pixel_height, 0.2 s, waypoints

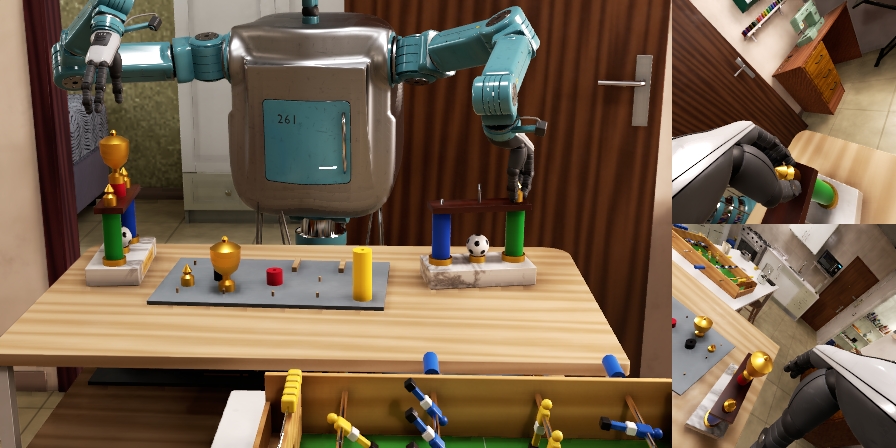R -451 300 1930, 0 100 0, -19 0 -98, 96, tips 15 -12 123, 21 106 124, 4 106 125. L 332 450 1778, 0 100 1, -46 0 -89, 16, tips 15 -30 124, 24 -61 125, 6 -62 125. Base. Camera 617, 0 27 96, 100 1 0

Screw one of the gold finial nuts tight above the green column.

R106101317 L516191168500502500485t502482494i499508497m500508497 B500500500
